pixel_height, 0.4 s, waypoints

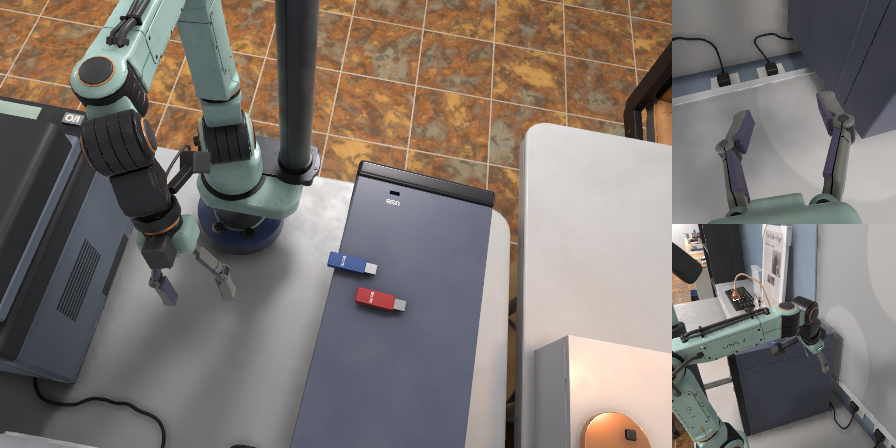R -110 565 171, 21 91 -36, 98 -21 5, 55. Camera 979, 7 91 42, 100 -8 0

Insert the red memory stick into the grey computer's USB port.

R244272455528556436500
